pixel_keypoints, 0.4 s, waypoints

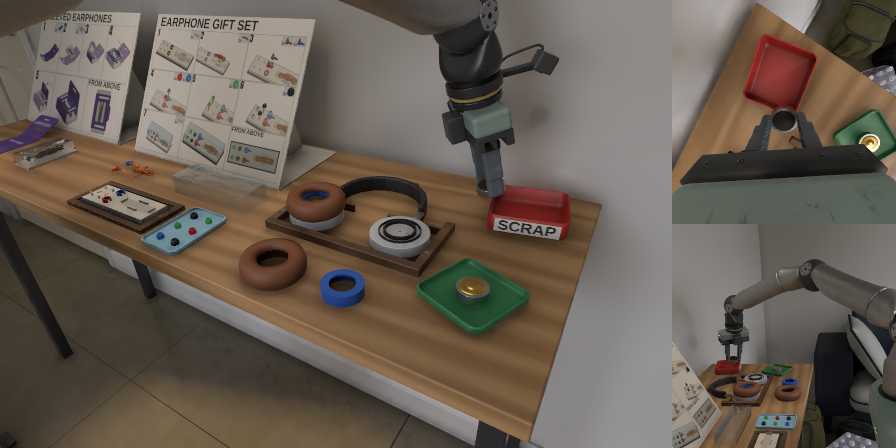R 219 -63 646, 31 80 52, 6 52 -85, 37. Camera 374, -6 -85 -53

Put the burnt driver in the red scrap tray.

R665315526677422498683431547
